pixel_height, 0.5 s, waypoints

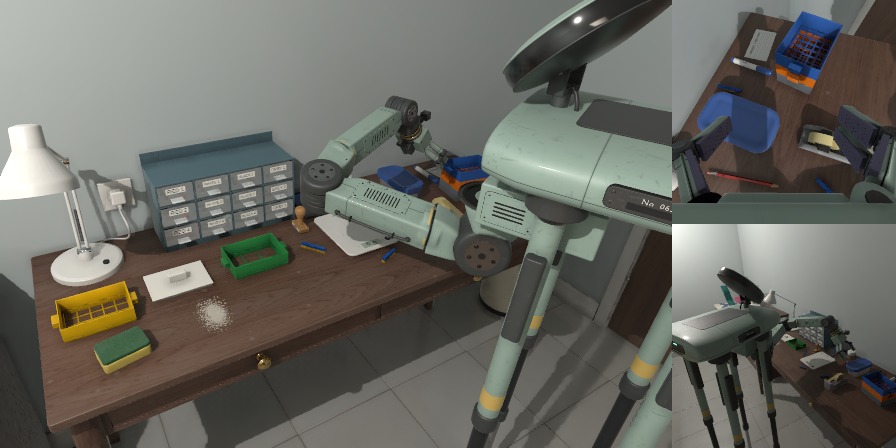R 290 598 1352, 43 76 49, 75 0 -66, 120. Base. Camera 770, 2 53 85, 100 -3 0

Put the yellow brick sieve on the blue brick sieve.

R374170173501431500500 B500500500
